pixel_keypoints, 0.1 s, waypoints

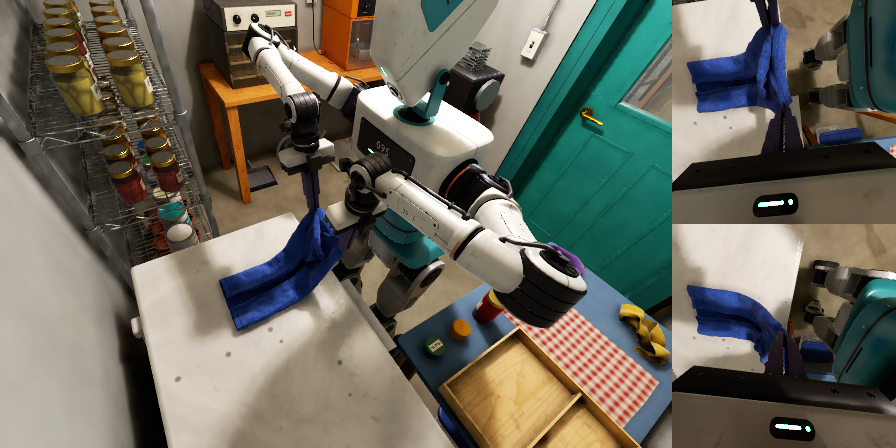R -63 -54 848, 5 79 61, 85 -36 40, 4. L 22 49 763, -16 54 83, 84 -36 40, 4. Base. Camera 1646, 9 -67 -73

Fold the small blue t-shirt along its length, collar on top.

R472407494474468498479465494 L518485492514523496503529492 B500500500
